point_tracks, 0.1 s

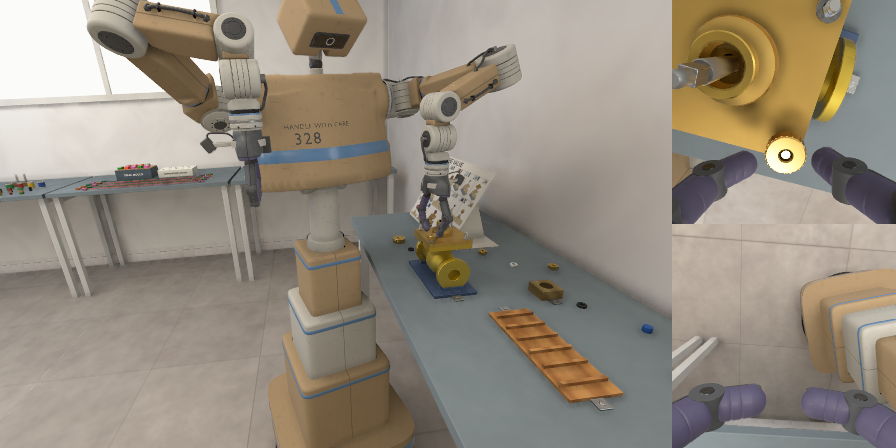R -160 -40 690, 5 94 34, -14 -33 93, 18, tips 0 -18 131, 0 17 131. L 258 13 902, 4 94 34, 43 29 -86, 32, tips 0 25 146, 0 -24 146. Base. Camera 504, -5 -94 -34
0: (248.2, 143.4, 0.650)
1: (255.5, 206.2, 0.672)
2: (257.0, 201.0, 0.708)
3: (0.000, -0.018, 0.131)
4: (0.000, 0.017, 0.131)
10: (434.6, 183.6, 0.861)
11: (438.8, 230.9, 0.879)
12: (425.6, 224.9, 0.924)
13: (0.000, 0.025, 0.146)
14: (0.000, -0.024, 0.146)
base: (0.000, 0.000, 0.000)

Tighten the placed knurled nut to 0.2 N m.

0: (248.2, 143.5, 0.650)
1: (255.5, 206.3, 0.672)
2: (256.9, 201.1, 0.708)
3: (0.000, -0.019, 0.131)
10: (434.6, 183.7, 0.861)
11: (442.0, 229.7, 0.887)
12: (422.7, 226.3, 0.916)
